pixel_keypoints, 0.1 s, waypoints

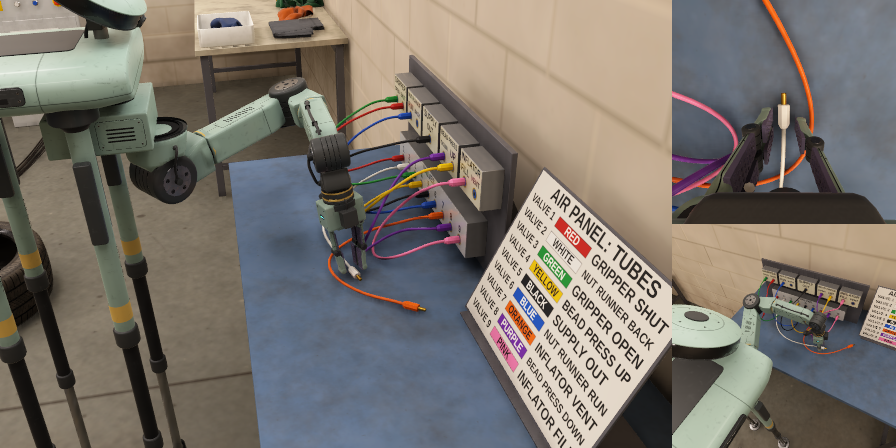R 30 78 1438, 17 88 44, -89 32 -31, 28. Base. Camera 800, -4 -87 -49

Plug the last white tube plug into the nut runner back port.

R504483503523553503503565503
